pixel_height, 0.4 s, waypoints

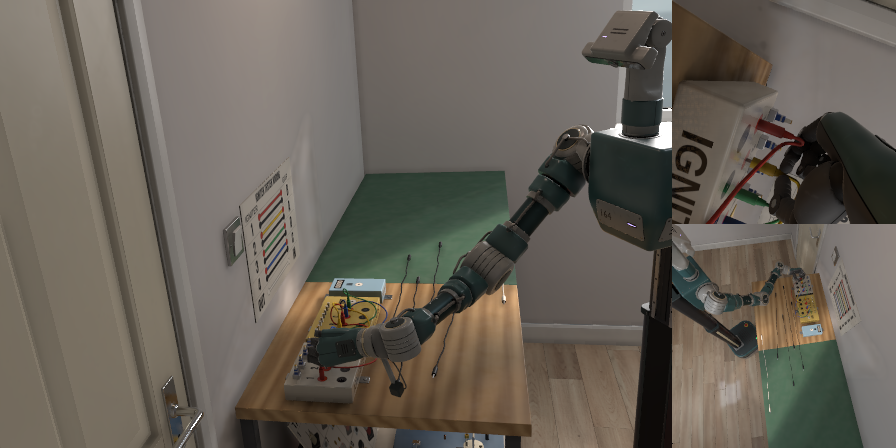R -94 770 1293, -38 37 85, -92 -2 -40, 0, tips 17 36 106, 19 54 108, 6 44 74, -10 40 66, -21 39 59. Base. Camera 851, -3 34 94, 100 8 0

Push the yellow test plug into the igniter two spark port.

R321350081t503519488i504483488m500500495r500500495l501501496 B500500500
